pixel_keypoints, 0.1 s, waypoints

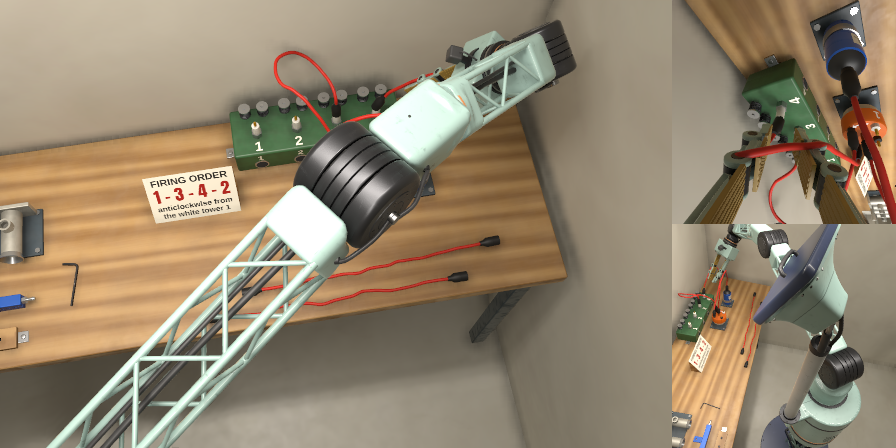R 157 -253 1422, -53 7 84, -40 86 -32, 34. Base. Camera 1438, 0 -37 -93

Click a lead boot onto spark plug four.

R619290478588295483577332483 B500500501
